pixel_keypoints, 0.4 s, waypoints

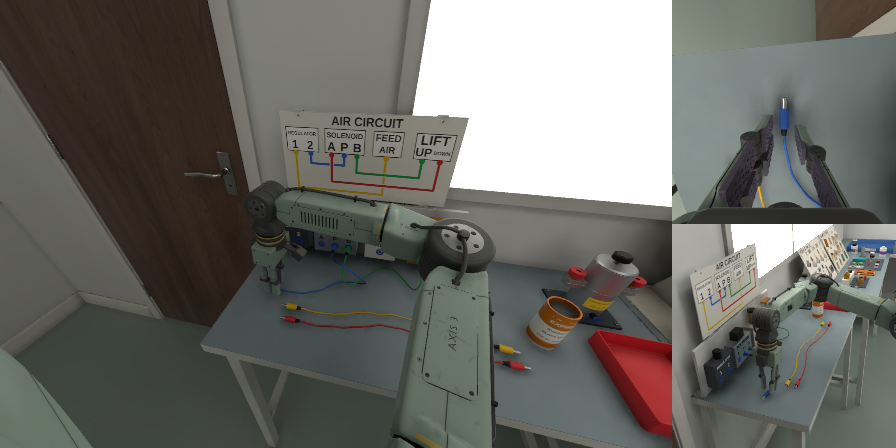R -160 153 641, -7 81 58, 31 -53 79, 26. Base. Camera 517, 0 -83 -55

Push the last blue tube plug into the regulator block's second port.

R436540517439595531442586499 B500500500
